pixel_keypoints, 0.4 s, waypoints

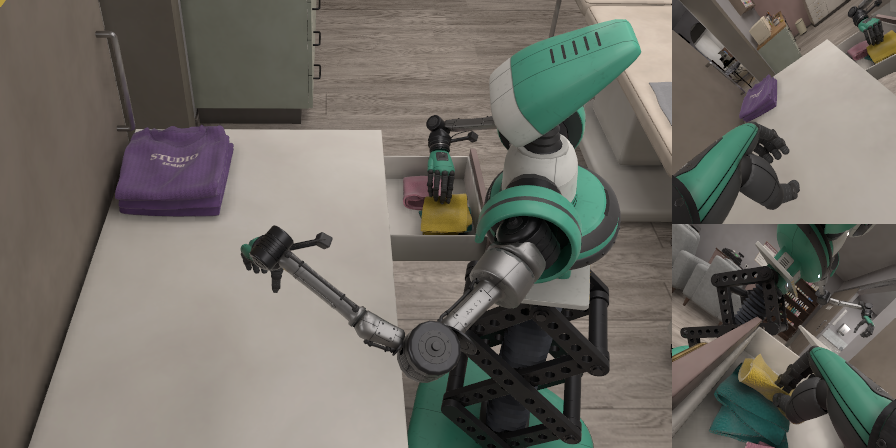R 317 -75 2179, -1 97 22, 0 22 -97, 3, tips 16 35 124, 22 53 127, 5 52 128, -13 47 122, -27 49 109. L -131 109 1544, -2 72 70, 27 67 -69, 40, tips 15 -19 124, 21 -74 125, 4 -75 125, -12 -75 121, -27 -76 110. Base. Camera 2139, 1 -74 -67

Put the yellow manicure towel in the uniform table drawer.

R609398499606455509608461496t500484501i499520500m499522498r499531501l500527500 L433516500439595499433560501t500500500m500500500l500500500 B500500500
